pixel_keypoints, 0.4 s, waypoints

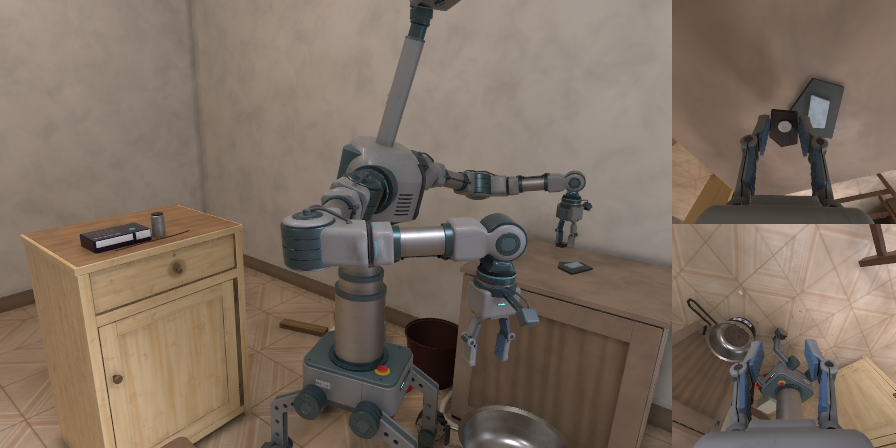R 265 230 811, -2 96 29, -96 6 -27, 53. L 821 62 1640, -1 96 28, 41 26 -87, 37. Base. Camera 1234, 1 -96 -28

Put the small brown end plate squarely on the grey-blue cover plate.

R655599500 L744494474744546478733540472 B500500500
